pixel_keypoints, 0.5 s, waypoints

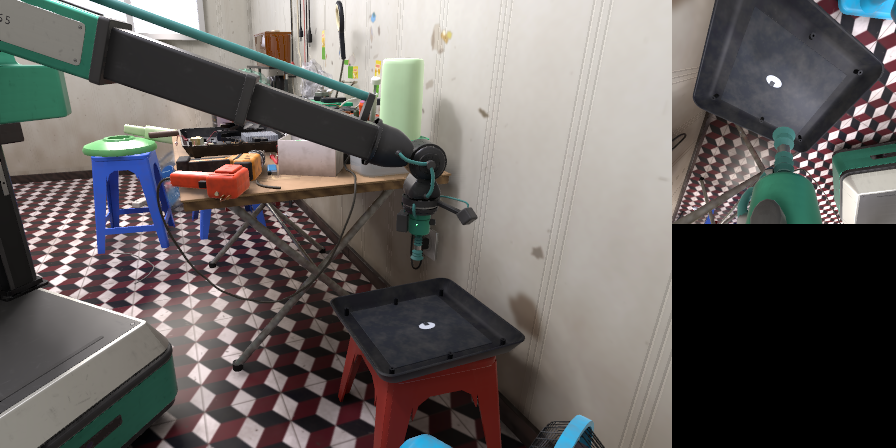R 158 66 846, 0 94 35, -41 32 -85, 40. Camera 772, 0 -94 -35

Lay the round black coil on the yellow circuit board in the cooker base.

R554303476556396478547405477
